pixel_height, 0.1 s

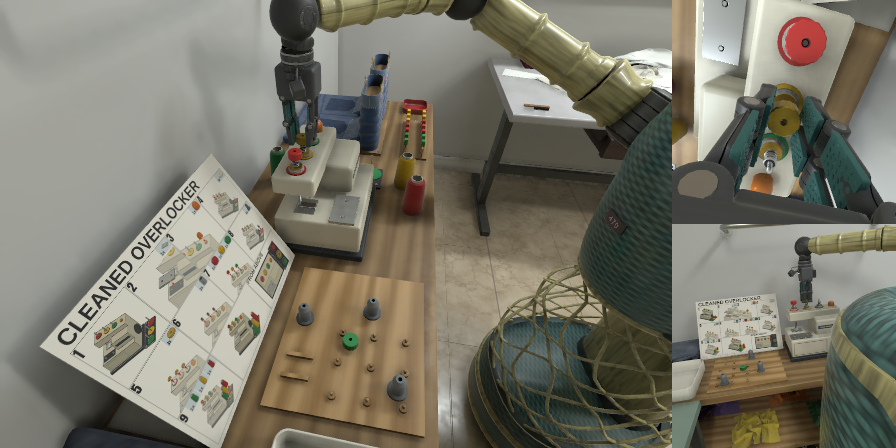R -74 372 719, 0 100 0, -97 0 24, 26. Base. Camera 617, 0 66 75, 100 0 0

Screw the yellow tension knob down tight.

R302133246500554500494 B500500500
